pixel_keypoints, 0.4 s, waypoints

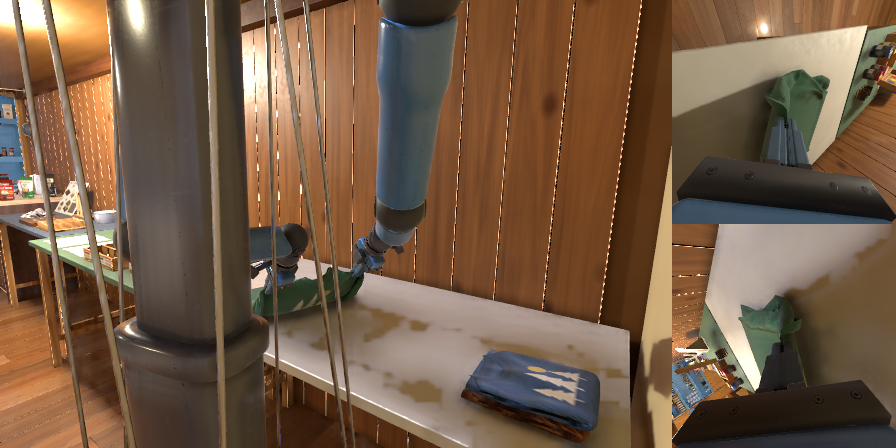R 64 152 1182, -36 63 69, 39 77 -51, 3. L -182 177 1031, -36 63 69, -40 -77 50, 3. Base. Camera 482, 0 -98 -17

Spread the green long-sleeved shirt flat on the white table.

R537542497521573494523578498 L448564494435597492437603496
